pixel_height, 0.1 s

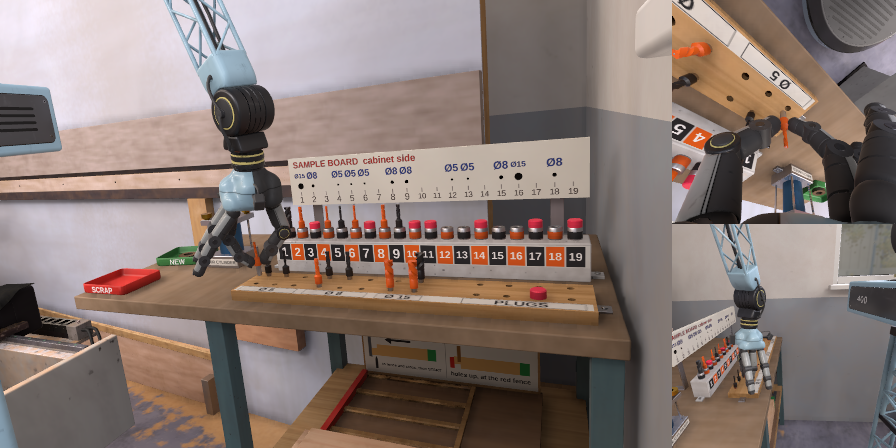R -178 235 905, -7 98 16, -97 -3 -26, 7, tips 0 -16 175, 30 109 169, 0 14 177, -30 109 169. Base. Camera 311, -2 20 98, 99 10 0

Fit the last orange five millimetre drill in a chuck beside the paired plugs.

R278241098500495500493t500523489i500493504m500464479r500494503 B500500500
